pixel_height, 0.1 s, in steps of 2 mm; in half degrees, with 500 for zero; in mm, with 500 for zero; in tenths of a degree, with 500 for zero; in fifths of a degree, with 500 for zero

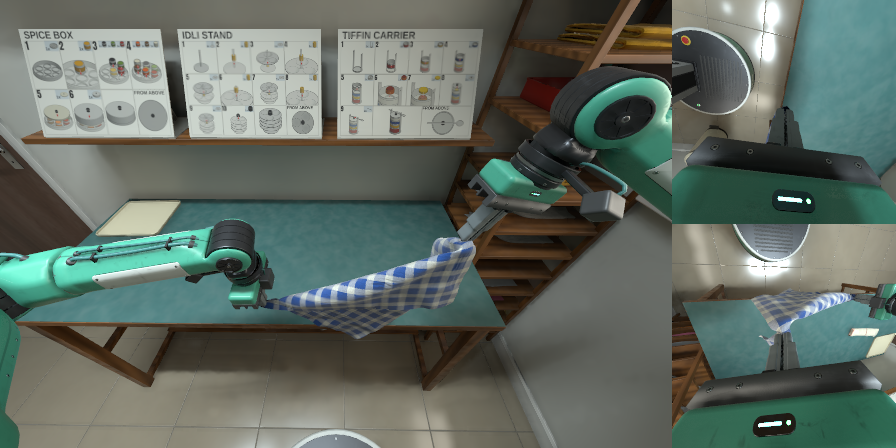R 223 277 285, -31 95 5, -94 -29 -19, 2. L -176 509 297, 1 100 9, 0 -9 100, 2. Base. Head 0 42. Camera 1469, 0 67 74, 100 0 0

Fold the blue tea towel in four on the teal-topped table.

R468231596500500500499 L260298480500500500498 B500500500
